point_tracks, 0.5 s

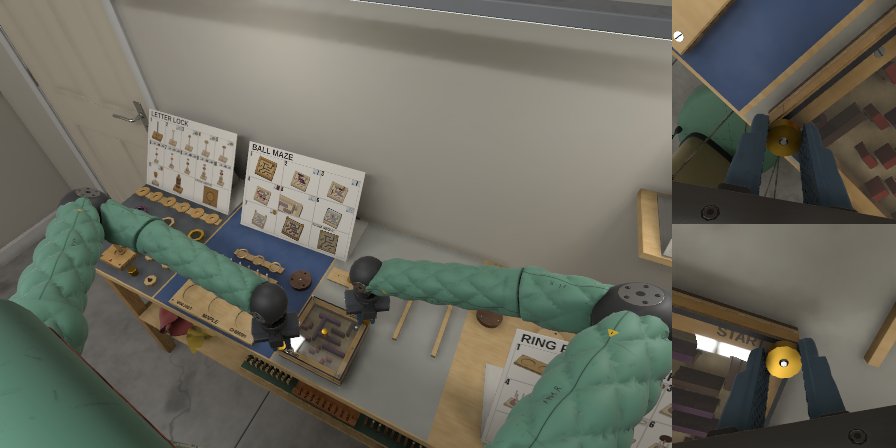R 82 262 1039, 3 69 73, 100 -9 3, 24. L -144 319 997, 3 69 73, 99 -12 7, 24. Base. Camera 989, -4 -68 -73
0: (366.1, 294.4, 0.952)
1: (357.0, 319.1, 1.039)
2: (373.0, 317.6, 1.040)
10: (273.4, 321.3, 0.910)
11: (288.7, 342.9, 0.999)
12: (272.0, 345.2, 0.996)
base: (0.000, 0.000, 0.000)

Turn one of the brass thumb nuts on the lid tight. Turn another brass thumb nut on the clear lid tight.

0: (366.5, 294.3, 0.952)
1: (363.1, 315.6, 1.045)
2: (367.6, 321.1, 1.033)
10: (273.1, 321.5, 0.909)
11: (282.0, 347.1, 0.991)
12: (278.1, 341.3, 1.002)
